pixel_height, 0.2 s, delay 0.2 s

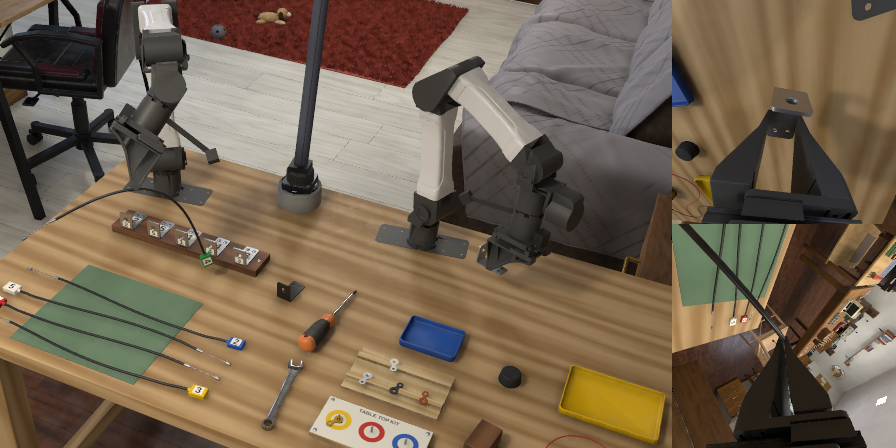R -316 891 1321, -49 67 -56, 25 -51 -82, 3. L 369 1080 1371, -8 99 -11, 69 14 71, 29. Camera 1153, 3 59 81, 100 -5 0

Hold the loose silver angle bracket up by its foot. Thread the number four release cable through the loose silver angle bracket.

R165175281506444520497 L487261094491486510490
